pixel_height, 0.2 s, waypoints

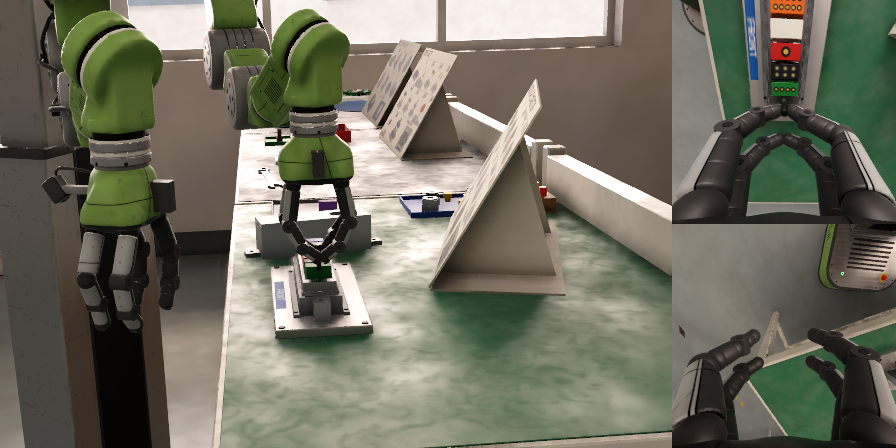R -218 303 874, 0 100 1, 26 -1 96, 52, tips 18 -34 147, 18 34 146, -18 34 147, -18 -33 146. L -29 308 1090, 1 100 1, 99 -1 10, 4, tips 19 10 146, 18 -10 146, -18 -5 145, -18 6 145. Base. Camera 412, -1 24 97, 100 3 0

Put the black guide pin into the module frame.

R134305109500500500499i500500501m500500500r500500500 L319253098500500500496t500488494i500518492m500515492r500485492 B500500500
